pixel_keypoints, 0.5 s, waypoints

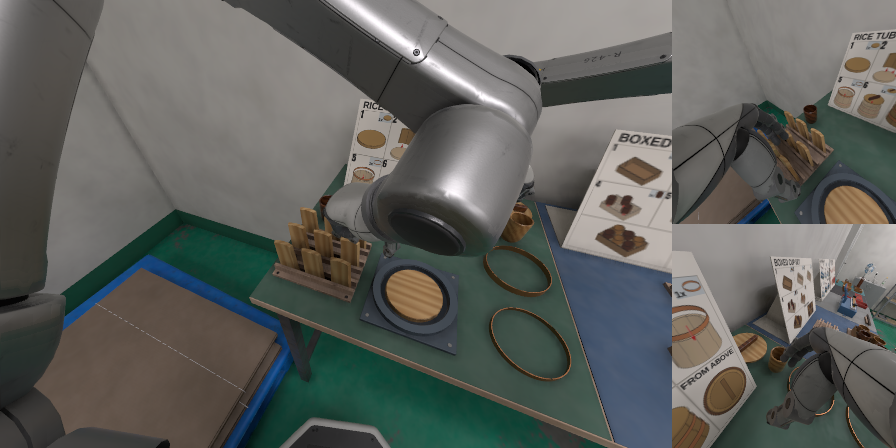R 364 -72 571, 5 47 88, 98 13 -13, 75, tips 11 5 134, 25 96 136, 7 96 135, -11 43 71. L 53 17 390, 23 51 83, 73 48 -49, 67, tips 12 -9 134, 26 -92 136, 7 -92 136, -11 -44 71. Base. Head 6 43. Camera 496, 0 -72 -69

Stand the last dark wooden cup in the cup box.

R634399554589457509617445574t500500500i500500500m500500500r500500499 L518446493552538492508497498t500500500i500500500m500500500r500500500 B500500500
